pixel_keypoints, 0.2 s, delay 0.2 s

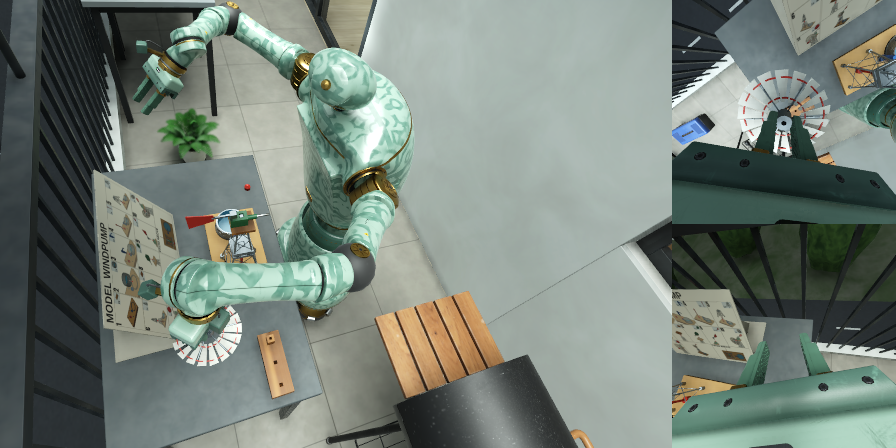R -526 -327 1071, -70 67 26, -59 -74 32, 43. L -245 197 745, -20 52 83, 42 -72 55, 20. Base. Camera 1144, 20 -52 -83

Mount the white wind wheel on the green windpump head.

R333269501312331500302308501 L365620500374647493367660507 B485417550
